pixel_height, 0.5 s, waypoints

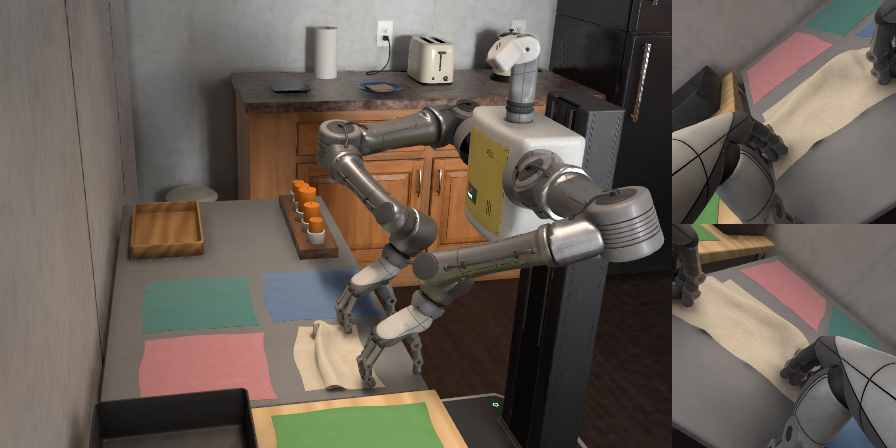R 94 832 1475, 5 100 1, -98 6 -21, 80, tips 11 3 134, 25 99 136, 7 98 136, -12 99 131. L 132 831 1287, 6 100 1, 98 -6 21, 80, tips 11 -3 134, 25 -99 136, 7 -98 135, -11 -99 132. Base. Camera 853, 1 38 93, 100 -3 0

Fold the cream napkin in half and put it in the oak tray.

R369324017500500500499t500500500m500500500r500500500 L393371018t500500500m500500500r500500500 B500500500
